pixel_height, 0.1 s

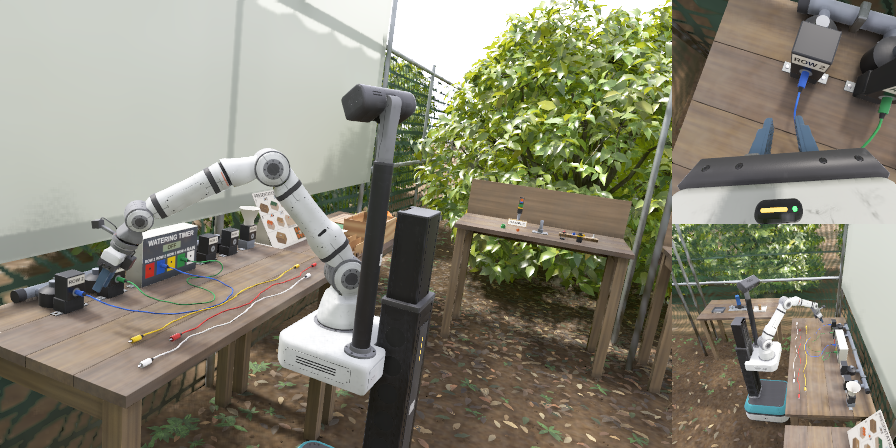R -587 511 1302, -44 90 1, 0 -1 100, 30. Base. Camera 620, 2 21 98, 99 -11 0

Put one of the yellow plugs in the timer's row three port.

R107286110500473499500 B500500500
